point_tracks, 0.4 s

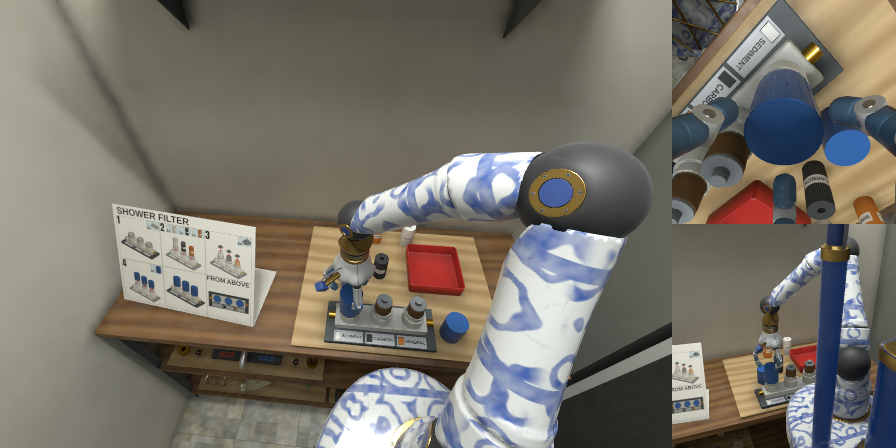R 38 164 724, -1 68 73, -18 -72 67, 68, tips 0 -42 147, 37 21 147, -36 21 147. Base. Head 4 47. Camera 820, 0 -68 -73
0: (352.8, 261.1, 0.636)
1: (354.3, 306.1, 0.694)
2: (346.7, 274.7, 0.753)
3: (0.000, -0.042, 0.147)
4: (0.037, 0.021, 0.147)
5: (-0.036, 0.021, 0.147)
base: (0.000, 0.000, 0.000)
head: (0.079, 0.822)

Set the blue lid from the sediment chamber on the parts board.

0: (352.9, 261.2, 0.636)
1: (338.2, 301.7, 0.702)
2: (362.0, 278.5, 0.746)
4: (0.036, 0.021, 0.146)
5: (-0.036, 0.021, 0.146)
